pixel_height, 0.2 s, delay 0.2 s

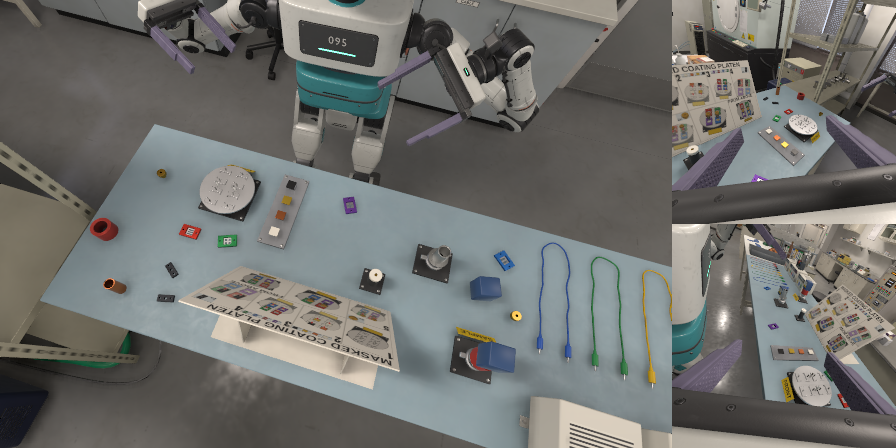R -285 621 724, 69 42 -58, -55 -21 -81, 128. L 158 570 516, -87 35 -34, -46 -33 83, 128. Base. Camera 910, 4 92 40, 100 -4 0

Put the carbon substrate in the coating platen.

R212081272491516501445 L397111339
